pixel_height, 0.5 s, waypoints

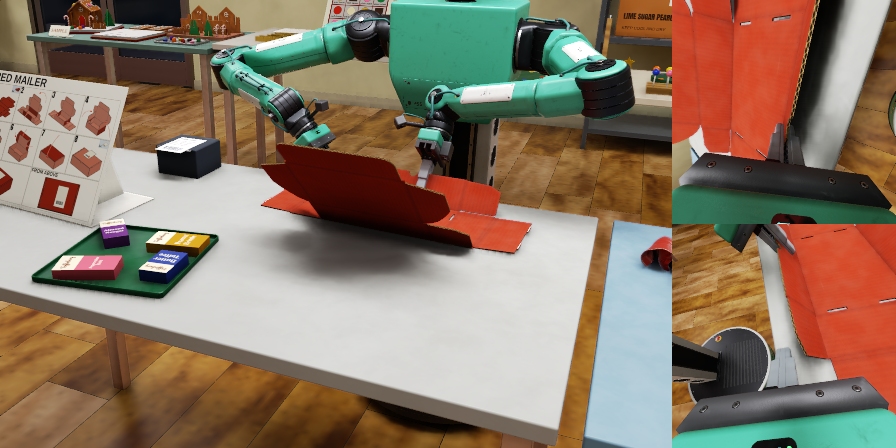R 11 541 1597, 63 70 -32, -45 0 -89, 0. L 195 532 1463, -29 79 -55, 35 62 70, 3. Base. Camera 567, 0 39 92, 100 0 0

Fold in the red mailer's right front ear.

R335170050 L420186035500500500497 B500500500
